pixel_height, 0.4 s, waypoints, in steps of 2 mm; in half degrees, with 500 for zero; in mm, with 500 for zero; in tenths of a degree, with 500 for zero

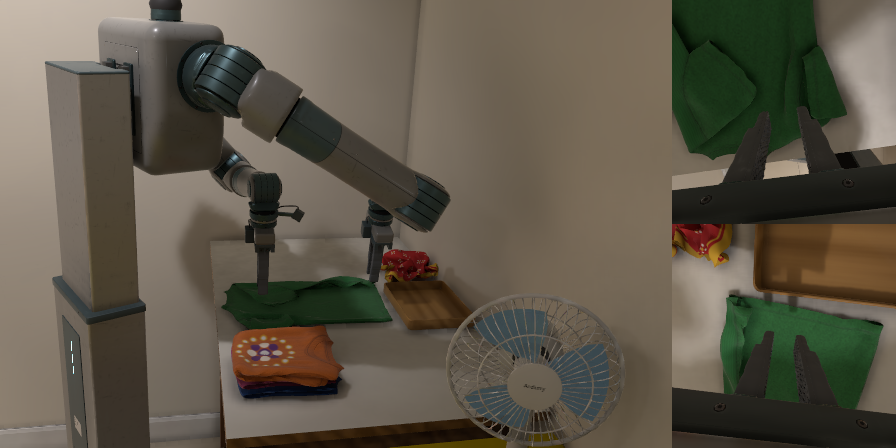R 136 673 1619, -4 98 21, 16 21 -97, 25. L -150 671 1498, 0 100 4, 17 4 -99, 34. Base. Camera 1539, 2 32 95, 100 -5 0

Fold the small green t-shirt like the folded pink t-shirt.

R385298421477500496503 L251299426495500500504 B500500500
